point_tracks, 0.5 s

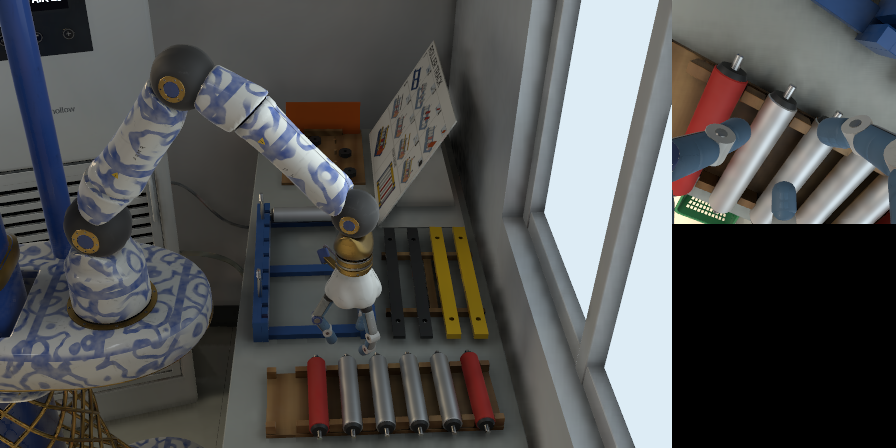R 28 190 1438, -1 82 57, 100 -3 5, 51, tips 0 -34 147, 29 17 146, -29 17 146. Base. Camera 1071, 0 -82 -57
0: (352.5, 279.4, 1.369)
1: (330.3, 335.5, 1.436)
2: (372.1, 334.1, 1.440)
3: (0.000, -0.034, 0.147)
4: (0.029, 0.017, 0.146)
5: (-0.029, 0.017, 0.146)
base: (0.000, 0.000, 0.000)

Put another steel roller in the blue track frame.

0: (353.6, 291.8, 1.353)
1: (331.1, 347.9, 1.420)
2: (373.4, 346.5, 1.424)
3: (0.000, -0.033, 0.147)
